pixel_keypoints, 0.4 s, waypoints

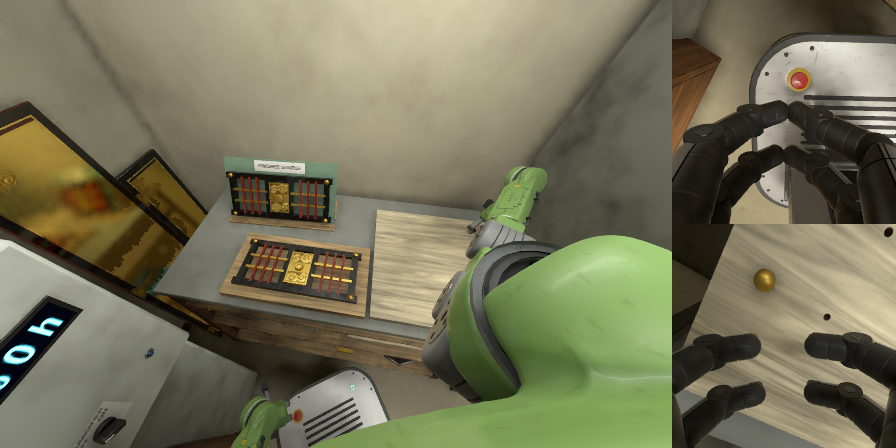R 536 39 830, 0 64 77, -92 30 -25, 26, tips 19 -21 131, 18 21 131, -18 21 131, -18 -21 130. L -194 655 762, 0 64 77, 92 -29 24, 0, tips 18 9 146, 18 -4 146, -18 -6 146, -18 7 146. Base. Head -22 50. Camera 1497, 0 -64 -77

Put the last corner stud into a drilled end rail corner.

R661482500t500500500i500500500m500500500r500500500 L435787500t500497499i500504498m500504499r500497498 B502502472
